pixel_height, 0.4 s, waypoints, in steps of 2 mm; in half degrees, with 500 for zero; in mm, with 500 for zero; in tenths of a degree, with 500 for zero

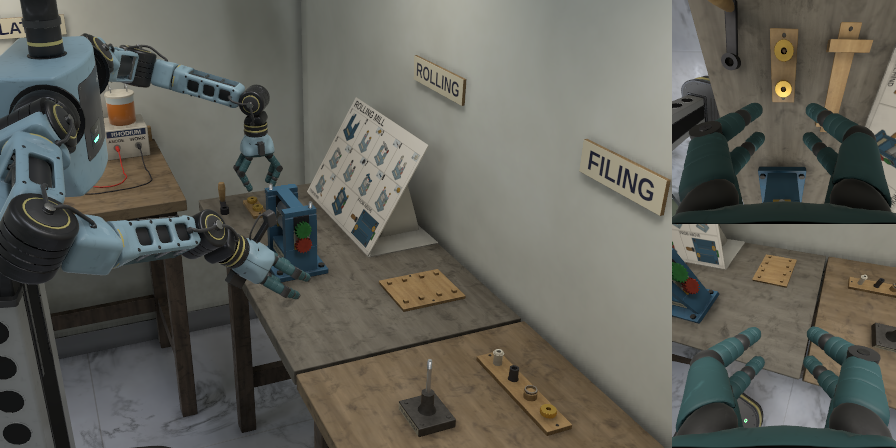R -89 704 1230, 61 64 47, 61 0 -79, 47, tips 19 -31 131, 19 32 131, -19 31 131, -19 -31 131. L -204 781 1867, 0 100 0, 93 0 37, 44, tips 19 30 131, 19 -30 131, -19 -30 131, -19 30 131. Base. Camera 1681, 0 44 90, 100 0 0

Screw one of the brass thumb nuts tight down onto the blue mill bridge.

R288277489500500500499t500500500i500500500m500500500r500500500 L259207413500500501501i500499500m500500500r500500500 B500500500
